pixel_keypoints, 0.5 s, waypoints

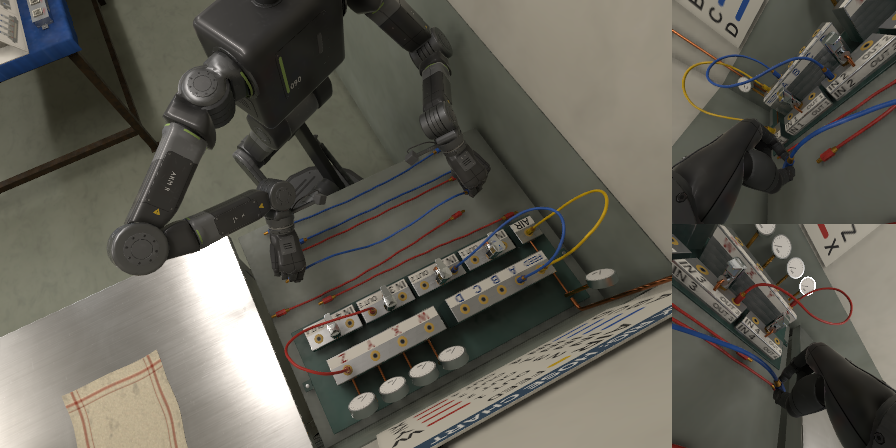R -105 127 1016, -9 59 80, 34 78 -54, 1, tips 15 36 124, 17 59 126, 7 45 63, -10 43 56, -22 42 51. L 352 -89 1074, 35 38 86, -51 -69 52, 2, tips 15 -35 124, 16 -58 126, 7 -45 63, -10 -43 56, -22 -42 51. Base. Camera 1076, -7 -37 -93

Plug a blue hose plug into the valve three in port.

R482546422504580420505588422t502516495i502483494m500500500r500500500l501500501 L674396450659455434664459437t502483494i503516493r500500500l501501500 B500500500
